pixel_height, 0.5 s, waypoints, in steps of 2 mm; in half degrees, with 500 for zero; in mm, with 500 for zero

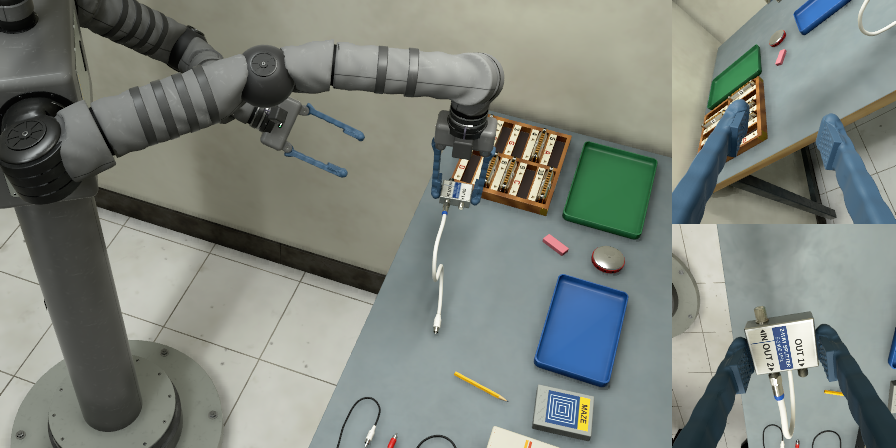R 242 1222 1198, 0 100 -3, 98 -1 -22, 54. L 49 1255 1328, 91 37 -19, -41 71 -57, 60. Camera 2241, 2 74 67, 100 -2 0

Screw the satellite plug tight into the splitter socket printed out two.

R458190510500452500490 L347152493
